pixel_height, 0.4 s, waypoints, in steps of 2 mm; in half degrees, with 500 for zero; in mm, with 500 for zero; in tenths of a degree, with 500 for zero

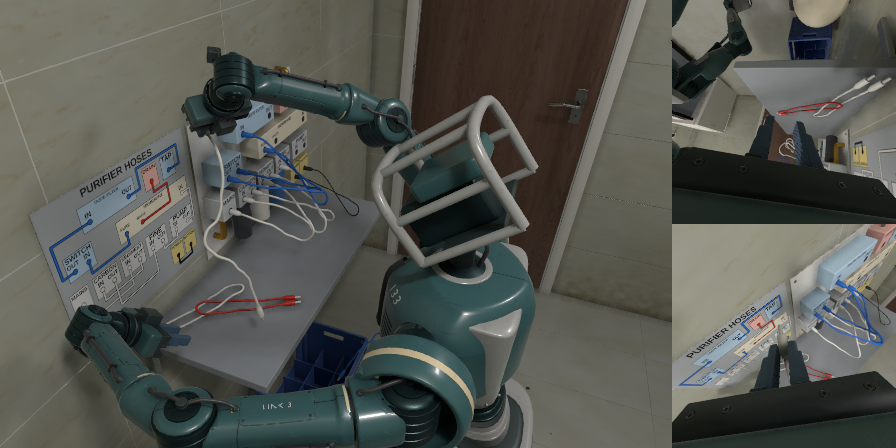R -250 394 918, -43 67 60, 80 -2 59, 13. L -319 777 737, 49 67 55, -74 -1 67, 28. Base. Camera 1763, 1 56 83, 100 -1 0

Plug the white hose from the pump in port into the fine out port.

R205128685500500500487 L178335492500500500500 B500500500
